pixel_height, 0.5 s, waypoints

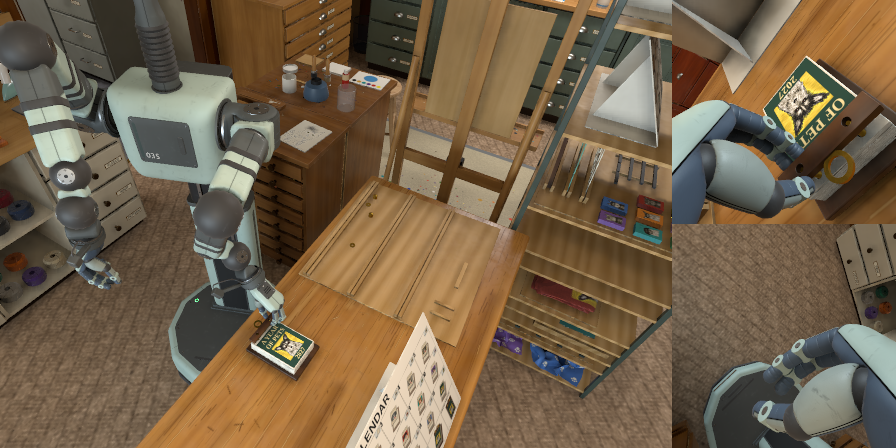R -464 785 587, 51 86 -7, -85 51 12, 14, tips 12 25 105, 20 52 105, 6 52 105, -8 34 55. L -131 978 625, 0 100 0, -87 0 50, 14, tips 12 -26 104, 20 -52 105, 6 -52 105, -8 -31 51. Base. Camera 1048, 3 71 71, 100 -4 0

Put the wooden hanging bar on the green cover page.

R111280263500500500501m500500500r500500500 L269318065500500500487t501490497i499506498m499505498r500500499 B500500500
